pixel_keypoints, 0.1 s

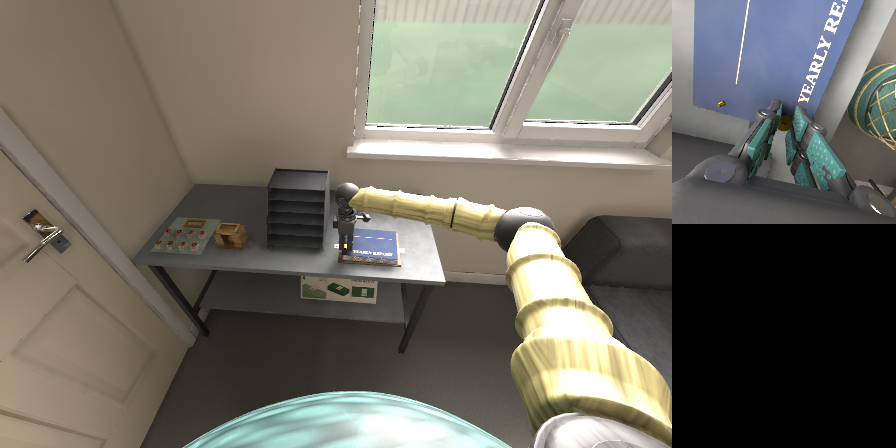R 39 78 1012, 0 73 68, -11 67 -73, 17. Base. Head -11 43. Camera 809, 0 -73 -68

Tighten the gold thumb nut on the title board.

R510494501509520509508538491 B500500500
